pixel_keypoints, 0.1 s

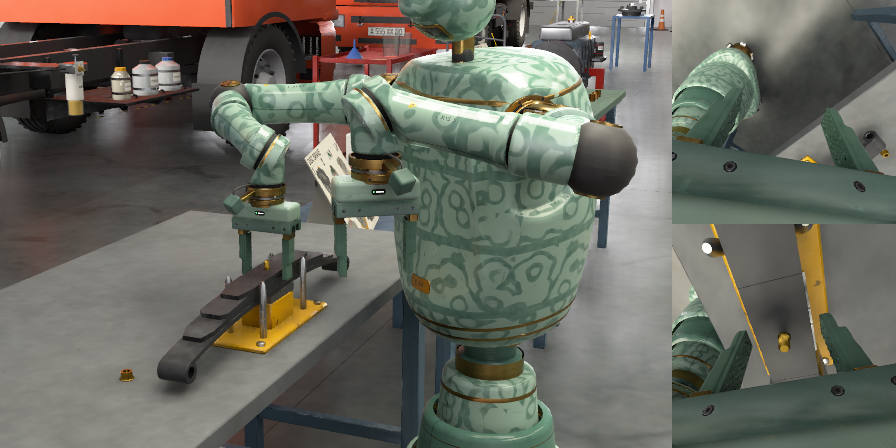R -121 80 1762, -1 97 24, -92 -10 38, 68. L 53 55 1360, 1 97 26, -99 5 -14, 79. Base. Camera 619, 0 -97 -25

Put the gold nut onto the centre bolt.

R430466500453570500408561500 L538430500 B500500500
